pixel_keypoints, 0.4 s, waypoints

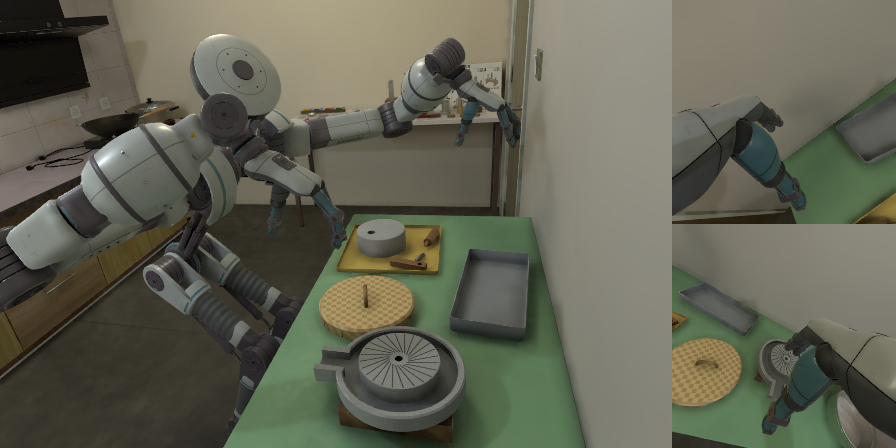R -60 16 878, 10 90 42, 92 8 -39, 119, tips 21 -14 152, 30 130 154, 6 130 155. L 417 -232 1273, 10 90 43, -92 -8 39, 119, tips 22 14 152, 30 -130 154, 6 -130 154. Camera 678, -10 -90 -42

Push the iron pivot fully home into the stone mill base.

R479407548455490538520493553 L635302567610363559659362570
